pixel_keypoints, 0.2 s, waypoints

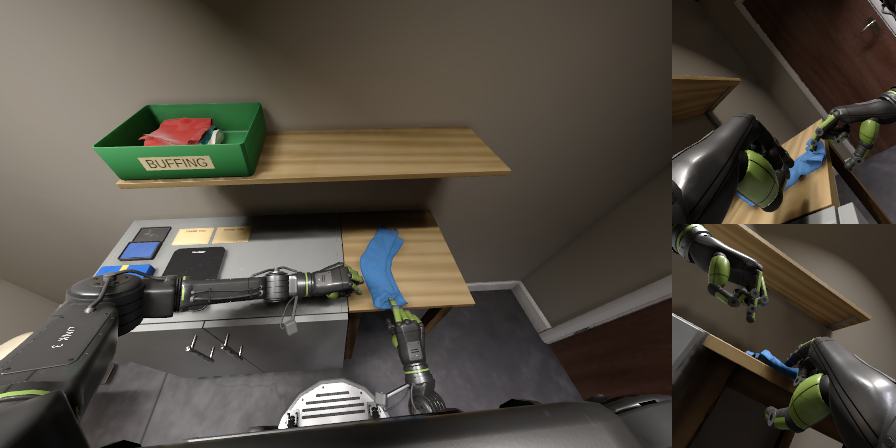R 158 257 651, -17 -33 93, 0 -94 -33, 37, tips 15 12 125, 15 86 125, 6 43 73, -10 40 65, -21 39 58. L 62 186 617, 68 40 62, -72 54 44, 0, tips 21 -44 80, 18 -46 124, 6 -43 74, -10 -40 66, -22 -38 60. Base. Camera 1441, 0 -67 -74

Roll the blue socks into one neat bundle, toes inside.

R573684496552641494554621498t500501500i500495500m500500502r500500502l500500501 L491583501519601501524597501t500499501i500499501m500500500r500500500l500500500 B500500500
